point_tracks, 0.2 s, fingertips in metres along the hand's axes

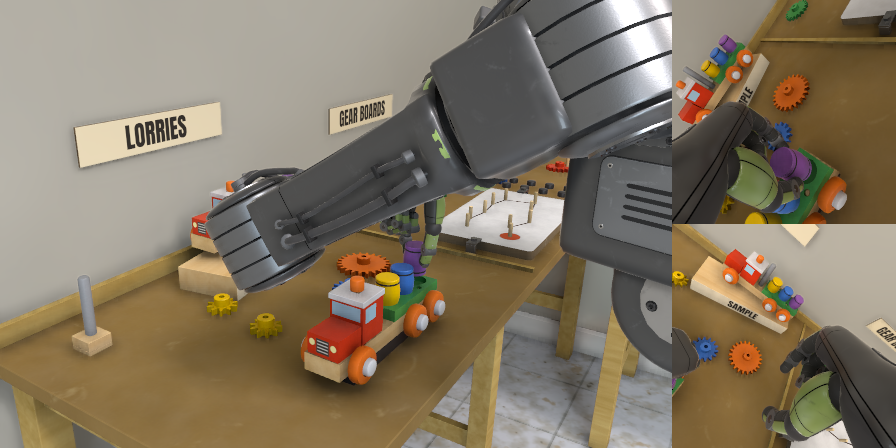R 167 -136 956, 0 95 33, -82 -19 55, 26, tips 15 18 124, 15 76 126, 6 43 74, -10 41 66, -21 39 60. L 115 40 902, 0 94 34, 43 31 -85, 18, tips 15 -24 124, 15 -69 125, 6 -45 63, -10 -43 56, -22 -42 51. Base. Camera 1244, 1 -94 -34
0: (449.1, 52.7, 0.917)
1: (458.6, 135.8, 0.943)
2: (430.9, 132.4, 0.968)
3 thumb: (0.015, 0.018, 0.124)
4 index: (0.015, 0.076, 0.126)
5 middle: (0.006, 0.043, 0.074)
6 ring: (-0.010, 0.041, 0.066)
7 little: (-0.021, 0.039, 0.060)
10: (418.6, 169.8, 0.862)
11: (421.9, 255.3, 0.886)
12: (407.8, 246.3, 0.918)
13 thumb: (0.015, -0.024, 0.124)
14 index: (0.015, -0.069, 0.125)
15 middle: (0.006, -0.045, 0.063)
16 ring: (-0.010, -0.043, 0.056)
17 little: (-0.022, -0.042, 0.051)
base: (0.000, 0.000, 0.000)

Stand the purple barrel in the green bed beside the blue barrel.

0: (449.2, 52.7, 0.917)
1: (458.7, 135.8, 0.943)
2: (431.0, 132.4, 0.969)
4 index: (0.015, 0.075, 0.126)
10: (418.4, 176.1, 0.865)
11: (418.8, 259.2, 0.895)
12: (410.4, 253.7, 0.915)
13 thumb: (0.016, -0.034, 0.122)
14 index: (0.016, -0.059, 0.123)
16 ring: (-0.011, -0.043, 0.056)
17 little: (-0.021, -0.041, 0.052)
